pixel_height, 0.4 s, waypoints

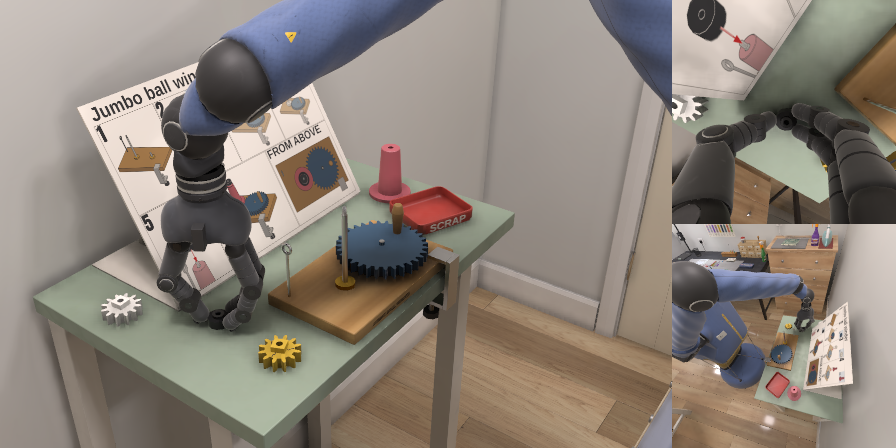R -169 627 834, 0 100 -1, 100 0 -5, 20, tips 0 -21 177, 15 19 178, -15 22 178. Base. Camera 651, -1 51 86, 100 1 0

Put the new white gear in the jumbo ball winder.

R209246122500498500485t500507498i500496499m500493498 B500500500
